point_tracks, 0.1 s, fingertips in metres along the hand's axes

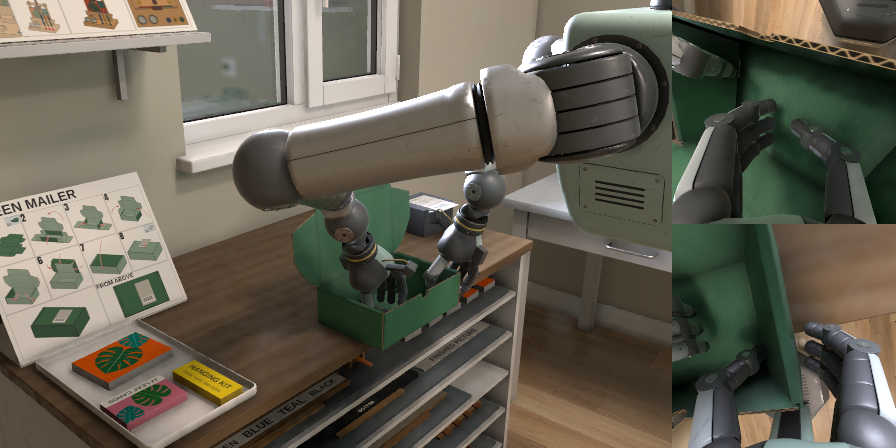R 211 128 1334, -26 82 50, 76 -14 63, 43, tips 0 -29 144, 23 31 146, 0 32 146, -23 31 146. L 96 155 1278, 34 69 64, -45 71 -54, 17, tips 0 17 144, 23 -18 147, 0 -18 146, -23 -17 146. Base. Camera 1382, -1 -94 -34
0: (461.8, 238.2, 1.274)
1: (429.7, 290.1, 1.314)
2: (450.5, 283.7, 1.354)
3 thumb: (0.000, -0.029, 0.144)
4 index: (0.023, 0.031, 0.146)
5 middle: (0.000, 0.032, 0.146)
6 ring: (-0.023, 0.031, 0.146)
10: (366.0, 262.6, 1.201)
11: (381.2, 311.1, 1.268)
12: (389.0, 296.2, 1.288)
13 thumb: (0.000, 0.017, 0.144)
14 index: (0.023, -0.018, 0.147)
15 middle: (0.000, -0.018, 0.146)
16 ring: (-0.023, -0.017, 0.146)
base: (0.000, 0.000, 0.000)

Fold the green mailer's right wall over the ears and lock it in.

0: (462.3, 240.7, 1.274)
1: (430.6, 291.7, 1.317)
2: (447.5, 283.9, 1.357)
3 thumb: (0.000, -0.025, 0.144)
4 index: (0.023, 0.030, 0.147)
5 middle: (0.000, 0.030, 0.146)
6 ring: (-0.023, 0.030, 0.146)
10: (365.5, 268.8, 1.204)
11: (378.3, 322.1, 1.263)
12: (391.2, 297.3, 1.296)
13 thumb: (0.000, 0.040, 0.149)
14 index: (0.023, -0.017, 0.147)
15 middle: (0.000, -0.018, 0.147)
